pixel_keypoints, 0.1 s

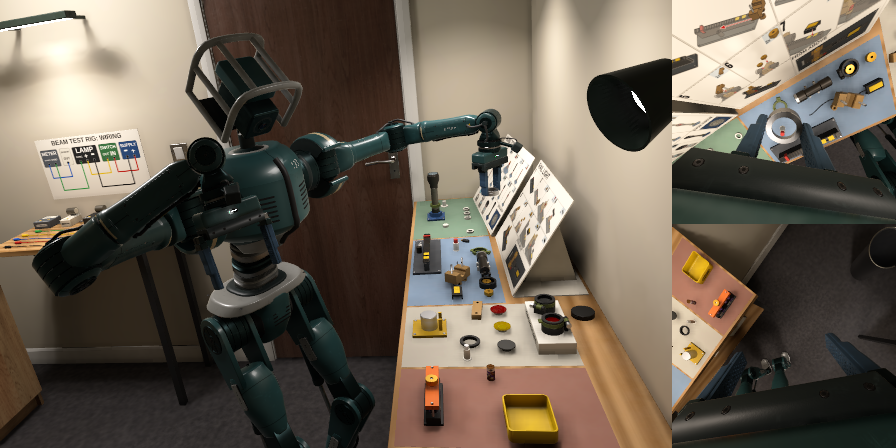R -156 80 912, 31 94 11, -75 32 -58, 110. L 471 -106 1572, 13 93 34, -80 30 -52, 46. Base. Camera 723, -14 -93 -34

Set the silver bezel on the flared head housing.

R388471500 L656381526653441526661434526 B500500500
